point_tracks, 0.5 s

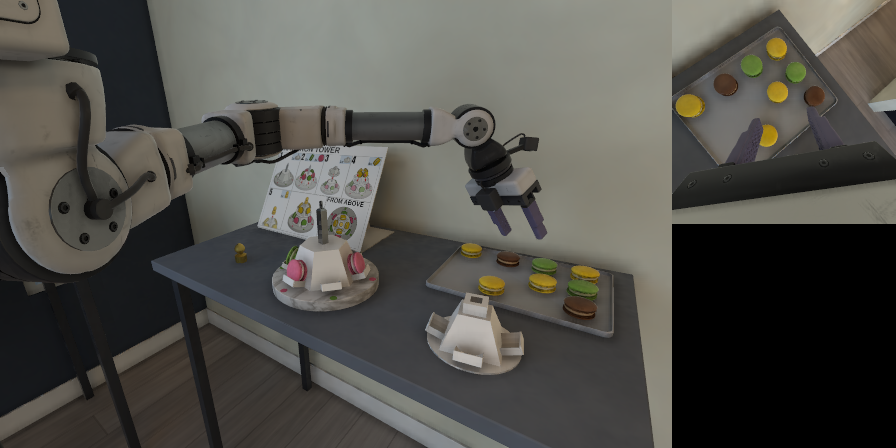R 347 10 634, 55 78 29, 41 6 -91, 62. Base. Camera 1225, -5 -94 -32
0: (494.1, 175.6, 0.599)
1: (501.7, 227.0, 0.671)
2: (541.3, 230.3, 0.597)
base: (0.000, 0.000, 0.000)

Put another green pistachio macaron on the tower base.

0: (545.6, 200.7, 0.598)
1: (550.3, 243.6, 0.677)
2: (584.8, 260.3, 0.600)
